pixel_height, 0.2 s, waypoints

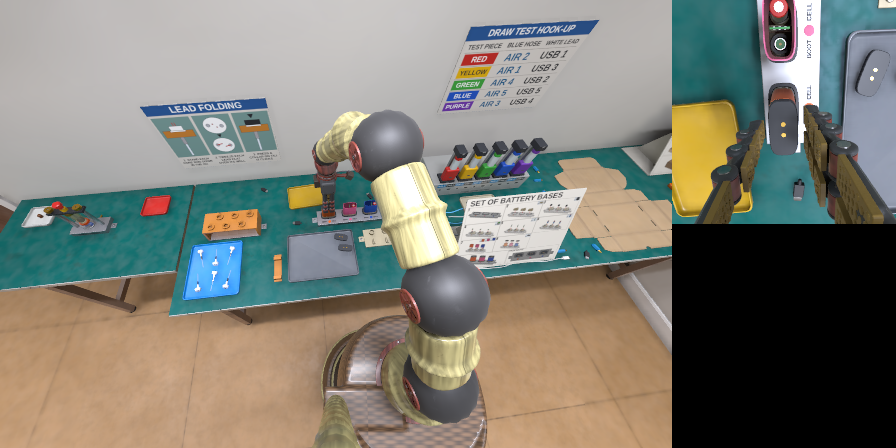R -30 831 583, 0 100 0, 13 0 -99, 37. Base. Camera 930, 0 86 51, 100 0 0

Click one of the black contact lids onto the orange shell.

R327203099500500500481 B500500500
